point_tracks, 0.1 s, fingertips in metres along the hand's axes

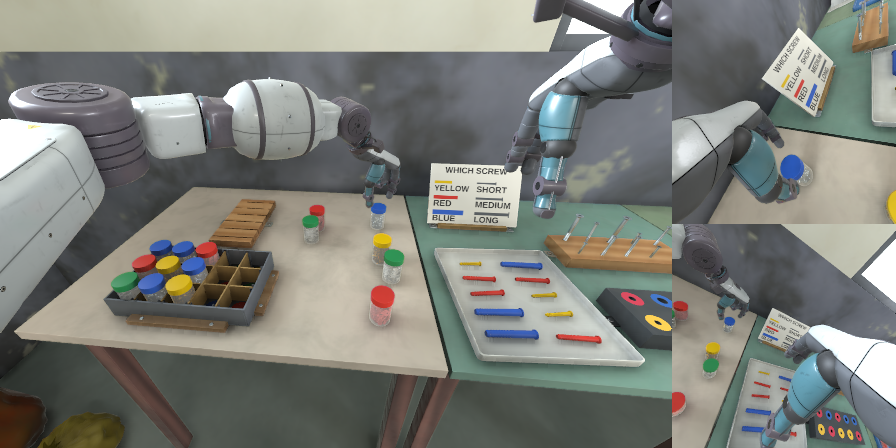R 269 -61 368, 0 84 55, 32 -52 79, 119, tips 21 -14 152, 30 130 154, 6 130 155. L 127 -77 764, 0 84 54, -77 34 -54, 40, tips 21 -17 153, 21 -99 155, 9 -55 93. Camera 457, 0 -84 -55
0: (571.7, 80.9, 0.303)
1: (544.5, 201.8, 0.313)
2: (518.3, 161.8, 0.423)
3 thumb: (0.021, -0.014, 0.152)
4 index: (0.030, 0.130, 0.154)
5 middle: (0.006, 0.130, 0.155)
10: (383.6, 154.9, 0.699)
11: (372.1, 199.0, 0.748)
12: (386.3, 193.1, 0.780)
13 thumb: (0.021, -0.017, 0.153)
14 index: (0.021, -0.099, 0.155)
15 middle: (0.009, -0.055, 0.093)

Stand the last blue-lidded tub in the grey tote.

0: (571.5, 80.3, 0.302)
1: (544.2, 201.5, 0.313)
2: (518.1, 161.6, 0.423)
10: (382.7, 155.0, 0.699)
11: (371.4, 199.0, 0.748)
12: (385.5, 193.0, 0.780)
13 thumb: (0.022, -0.016, 0.153)
14 index: (0.021, -0.099, 0.154)
